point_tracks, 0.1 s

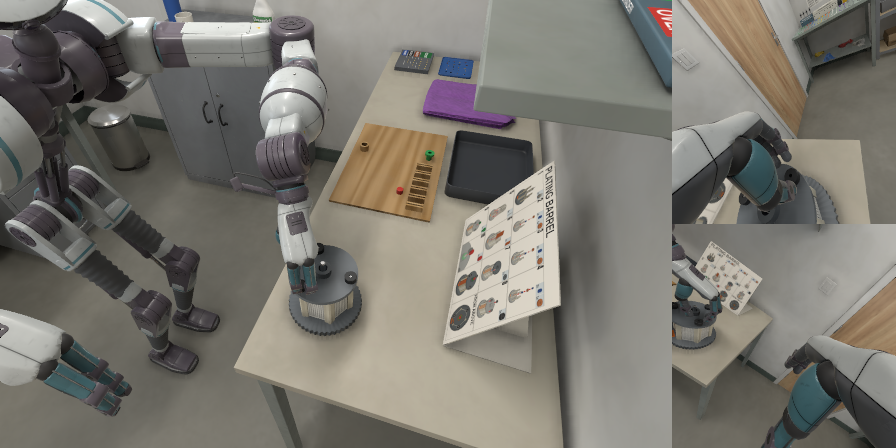R -353 205 505, 2 68 73, 96 19 -20, 119, tips 21 -14 152, 30 130 154, 6 130 155. L -79 108 807, 1 68 74, -33 -69 64, 31, tips 22 -32 153, 34 -84 155, 9 -84 154. Base. Camera 844, -2 -68 -73
0: (10.7, 336.0, 0.417)
1: (26.5, 364.4, 0.519)
2: (113.3, 392.3, 0.492)
3: (0.021, -0.014, 0.152)
4: (0.030, 0.130, 0.154)
5: (0.006, 0.130, 0.155)
10: (292.9, 237.4, 0.719)
11: (294.7, 265.0, 0.824)
12: (301.2, 283.8, 0.791)
13: (0.022, -0.032, 0.153)
14: (0.034, -0.084, 0.155)
15: (0.009, -0.084, 0.154)
base: (0.000, 0.000, 0.000)

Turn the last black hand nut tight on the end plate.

0: (10.7, 336.2, 0.417)
1: (26.4, 364.5, 0.519)
2: (113.3, 392.4, 0.492)
10: (291.9, 237.7, 0.719)
11: (290.9, 266.9, 0.821)
12: (304.6, 282.5, 0.793)
